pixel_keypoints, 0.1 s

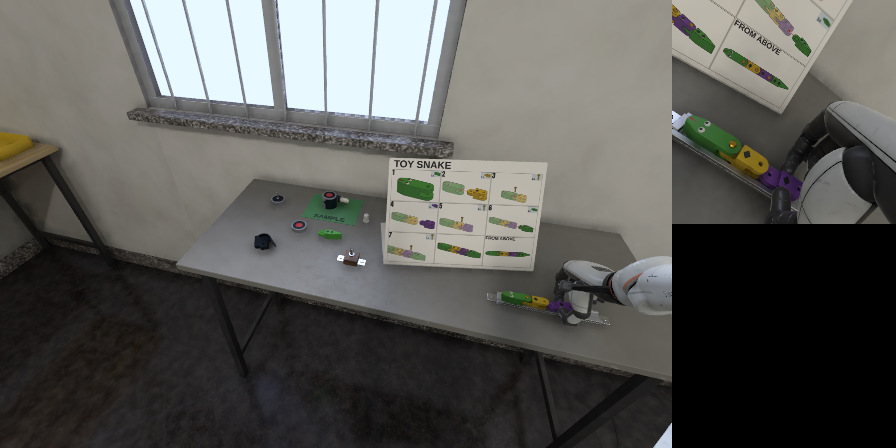R 559 210 800, 3 76 65, 29 -63 72, 6, tips 24 46 154, 25 83 157, 9 64 89, -15 60 80, -31 59 73. Base. Camera 678, 0 -78 -63

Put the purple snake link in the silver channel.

R740576503719629506717619499t501507497i501493497m500499500r500500500l501500500 B500500500
